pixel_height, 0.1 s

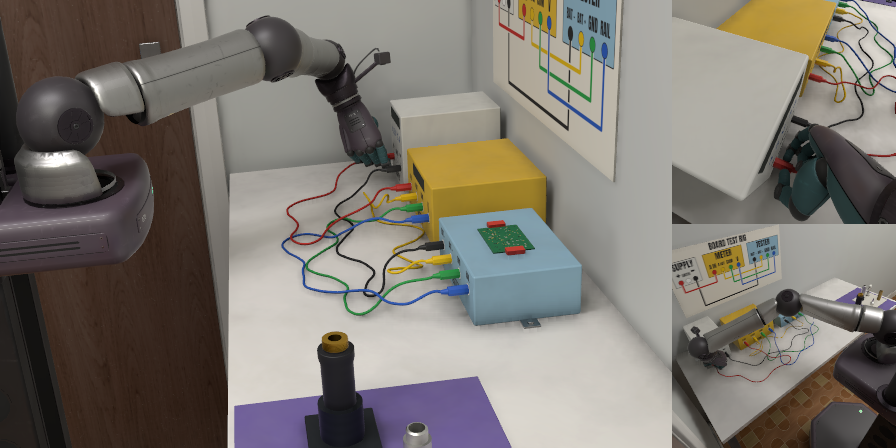R 60 576 1726, 38 82 43, 14 41 -90, 3, tips 16 35 105, 18 61 108, 6 45 63, -10 43 56, -22 42 51. Base. Camera 608, -3 38 93, 100 7 0

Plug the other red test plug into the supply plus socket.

R386160031500500500508t501493501i500507499m500499505r500498503l501499501
